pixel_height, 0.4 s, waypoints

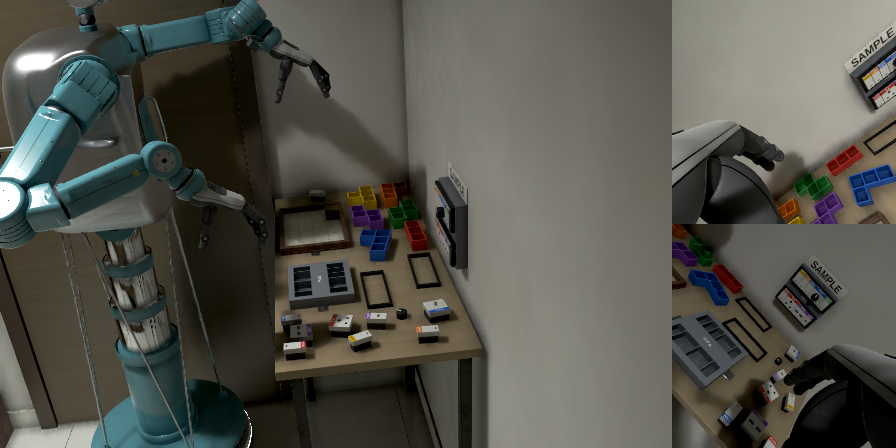R -260 605 1227, 0 100 0, 98 0 19, 96, tips 15 -12 123, 21 106 124, 4 106 125. L -118 425 1622, 0 100 0, -98 0 -19, 96, tips 15 12 123, 21 -106 124, 4 -106 125. Base. Camera 841, -4 43 90, 100 8 0

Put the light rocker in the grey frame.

B503494495
